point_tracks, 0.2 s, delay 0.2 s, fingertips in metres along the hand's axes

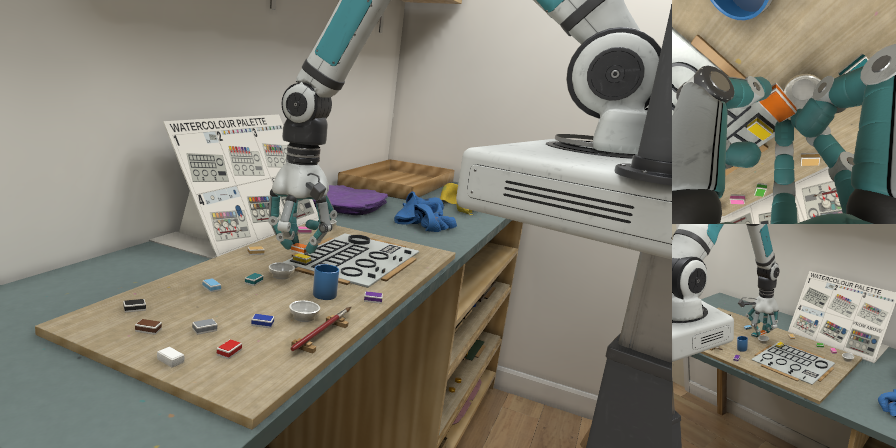R -72 33 1061, -9 96 26, -82 -21 53, 24, tips 0 -31 147, 26 -8 108, 8 12 147, -8 12 147, -26 -8 109. Base. Camera 406, 9 -96 -27
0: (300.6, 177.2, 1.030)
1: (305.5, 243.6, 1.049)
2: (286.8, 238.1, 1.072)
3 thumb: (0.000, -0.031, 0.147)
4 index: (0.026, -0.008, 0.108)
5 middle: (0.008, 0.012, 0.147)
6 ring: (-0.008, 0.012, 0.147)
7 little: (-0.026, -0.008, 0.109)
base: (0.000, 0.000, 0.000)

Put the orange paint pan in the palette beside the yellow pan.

0: (309.0, 179.7, 1.126)
1: (310.8, 239.5, 1.151)
2: (298.4, 236.4, 1.164)
3 thumb: (0.000, -0.024, 0.144)
4 index: (0.025, -0.008, 0.108)
5 middle: (0.006, 0.007, 0.145)
6 ring: (-0.006, 0.007, 0.144)
7 little: (-0.026, -0.008, 0.108)
